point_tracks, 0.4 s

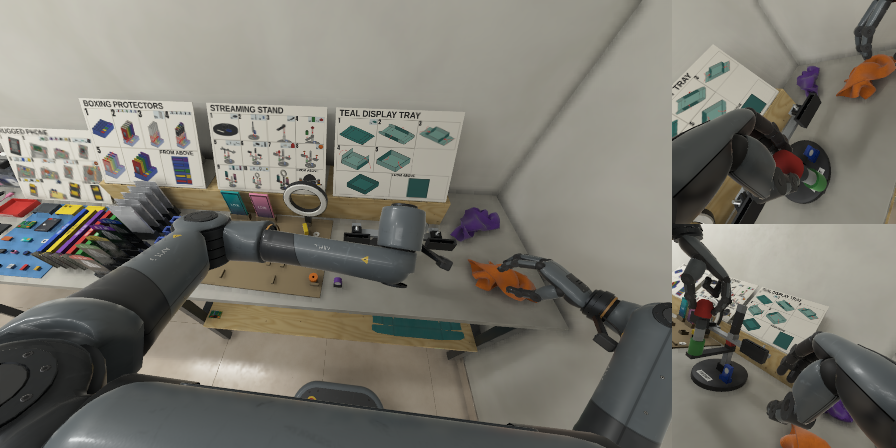R 441 139 569, -46 24 85, -19 -97 17, 36, tips 17 20 124, 26 73 125, 6 73 125, -15 73 121. L 183 65 576, 0 62 78, -57 64 -51, 26, tips 17 -25 123, 25 -67 125, 6 -68 125, -14 -43 56. Head 6 50. Camera 708, 0 -64 -77
0: (573.0, 275.9, 0.467)
1: (512.0, 288.8, 0.565)
2: (504.9, 266.7, 0.574)
3: (0.017, 0.020, 0.124)
4: (0.026, 0.073, 0.125)
5: (0.006, 0.073, 0.125)
6: (-0.015, 0.073, 0.121)
10: (420.2, 218.5, 0.481)
11: (402.4, 254.7, 0.564)
12: (409.7, 242.1, 0.587)
13: (0.017, -0.025, 0.123)
14: (0.025, -0.067, 0.125)
15: (0.006, -0.068, 0.125)
16: (-0.014, -0.043, 0.056)
head: (0.102, 0.873)

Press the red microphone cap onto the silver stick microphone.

0: (573.0, 275.9, 0.467)
1: (512.0, 288.9, 0.565)
2: (504.9, 266.6, 0.574)
3: (0.017, 0.021, 0.124)
10: (419.2, 220.8, 0.486)
11: (403.3, 253.8, 0.573)
12: (408.1, 245.4, 0.589)
13: (0.020, -0.048, 0.116)
14: (0.024, -0.055, 0.121)
15: (0.006, -0.057, 0.121)
